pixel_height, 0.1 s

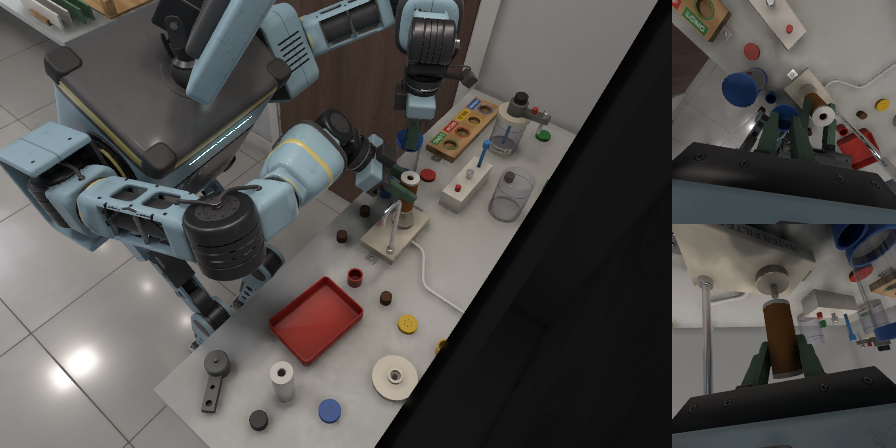R 164 694 641, 80 60 -7, 8 1 100, 35. L 163 621 707, 0 100 0, -8 0 -100, 17. Base. Camera 821, 2 78 62, 100 -2 0

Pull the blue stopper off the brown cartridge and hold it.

R403172159500500500465 L409120210500500500483 B500500500
